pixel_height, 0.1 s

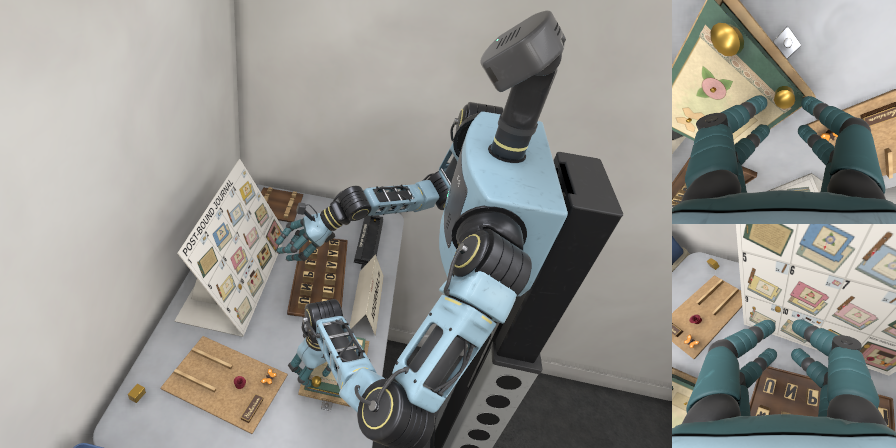R -50 886 939, -75 65 -13, -17 0 99, 16, tips 19 -16 131, 19 16 131, -19 16 131, -19 -16 131. L 39 1028 672, -4 100 6, -80 0 -60, 35, tips 18 26 131, 19 -25 131, -19 -25 131, -19 24 131. Base. Camera 1083, 6 64 76, 100 -9 0

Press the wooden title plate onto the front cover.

R285248197t500500500m500500501 L313364081500500500501t500500500i500500500m500500500r500499500 B500500500
